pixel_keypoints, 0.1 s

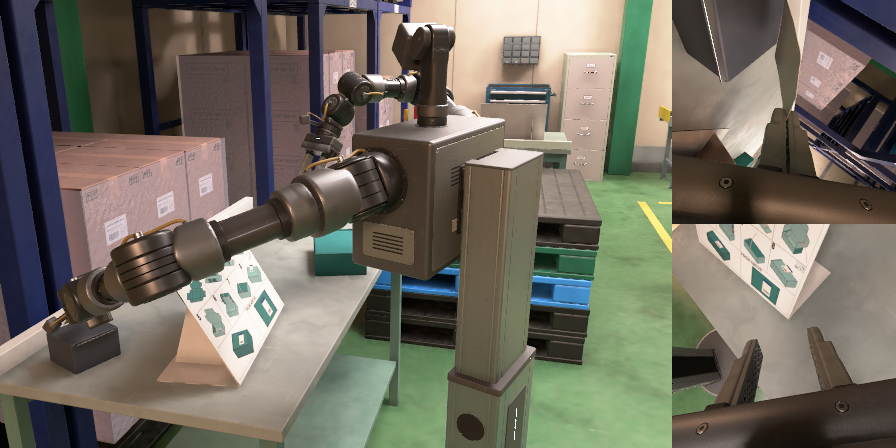R -78 -131 1728, -40 91 -14, -71 -20 68, 44. L -531 169 1392, -22 10 97, -38 -92 1, 0. Base. Camera 1589, -1 -95 -30

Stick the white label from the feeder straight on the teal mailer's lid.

R488371500 L253612500261606500264614500 B500500500
